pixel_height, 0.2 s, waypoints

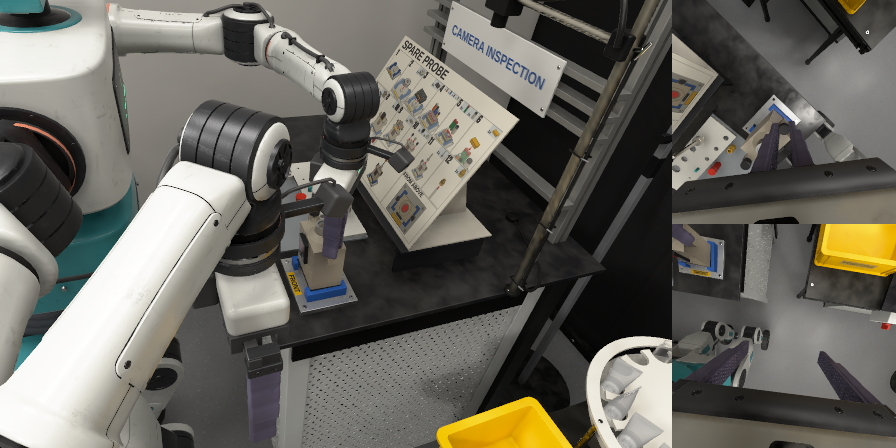R -53 429 283, 0 100 0, 36 0 -93, 128. L 43 510 574, 0 100 0, -31 0 -95, 18. Base. Camera 653, 6 63 78, 100 -9 0

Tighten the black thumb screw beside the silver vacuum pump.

R246366224 L332244143500553500490 B500500500
